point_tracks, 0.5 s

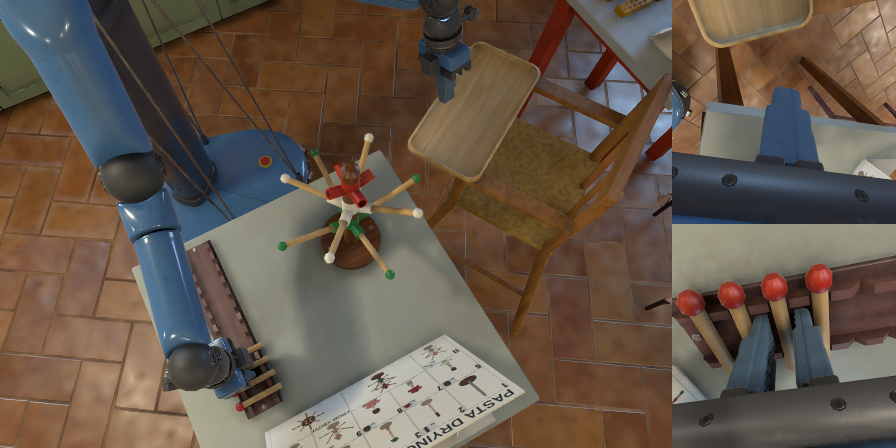R -180 284 1005, 18 29 94, -46 -82 34, 20. L 225 -265 1052, 22 57 79, 57 59 -58, 0. Base. Camera 1859, -3 -38 -93
0: (218.6, 366.7, 0.892)
1: (247.0, 378.0, 0.998)
2: (238.9, 359.3, 1.011)
10: (442.4, 43.5, 0.957)
11: (448.8, 95.4, 1.047)
12: (442.0, 91.1, 1.058)
base: (0.000, 0.000, 0.000)

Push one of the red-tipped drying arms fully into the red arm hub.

0: (219.6, 366.7, 0.897)
1: (246.6, 375.7, 1.005)
2: (240.7, 362.2, 1.015)
10: (442.4, 43.5, 0.958)
11: (448.8, 95.4, 1.047)
12: (442.0, 91.1, 1.058)
